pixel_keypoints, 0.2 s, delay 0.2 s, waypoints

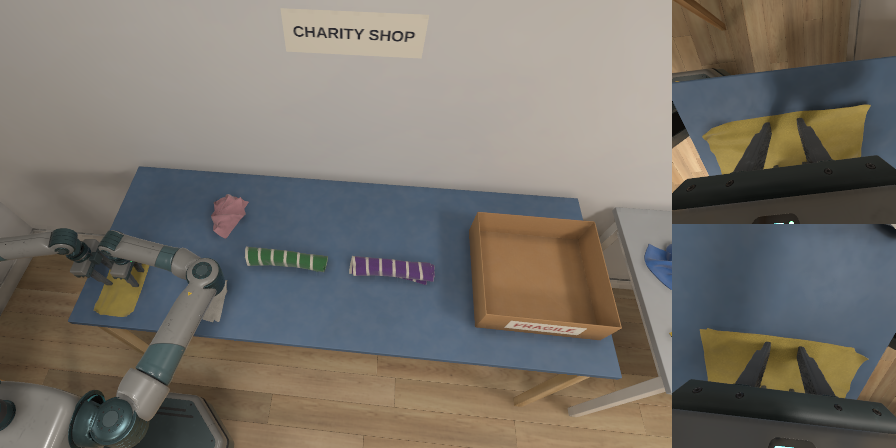R -742 198 1554, -11 52 85, -7 85 -53, 49. L -844 193 1560, 14 53 84, 7 -85 53, 48. Base. Camera 2245, -2 -53 -85

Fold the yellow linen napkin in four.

R292557503305568500300588505 L257555503279566500273586505 B500500500
